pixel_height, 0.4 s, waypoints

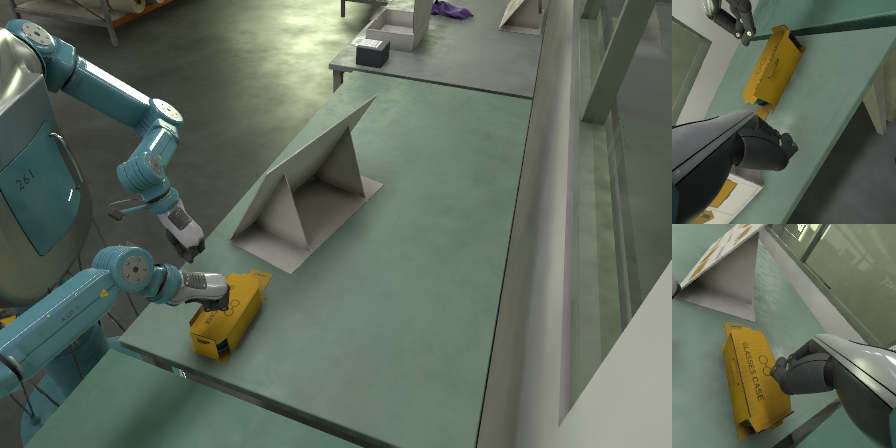R -226 710 558, -2 100 10, 94 -1 33, 0, tips 35 65 102, 21 42 64, 5 41 64. L -324 762 768, -8 96 28, -82 -22 53, 0, tips 34 -65 102, 21 -42 63, 6 -41 64. Base. Camera 799, 0 66 75, 100 -1 0

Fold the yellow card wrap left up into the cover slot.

R211309095526545501500t500501500i500500500m500500500 L191252037500500500500t500499499i500500500m500499500 B500500500
